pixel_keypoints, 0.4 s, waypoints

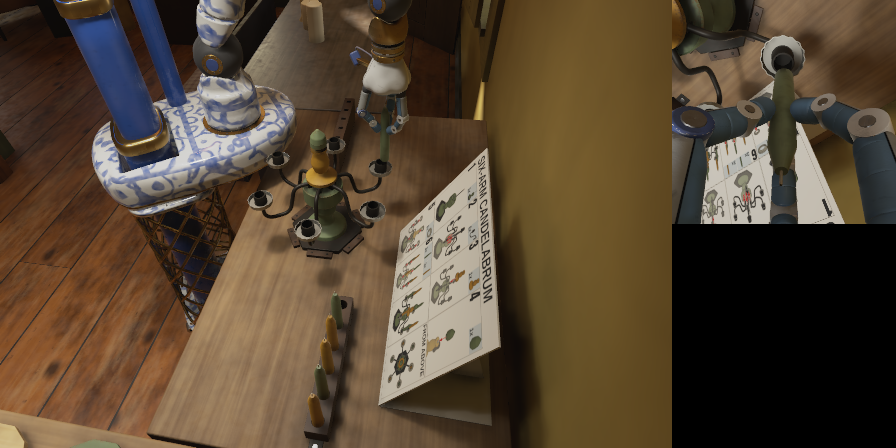R 102 -204 910, 5 68 73, 98 -16 8, 13, tips 0 -15 145, 12 7 145, -13 7 145. Base. Camera 1551, -5 -69 -72

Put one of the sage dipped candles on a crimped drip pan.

R549275514540355513551353512t500510496i487494493m512494493 B501500500
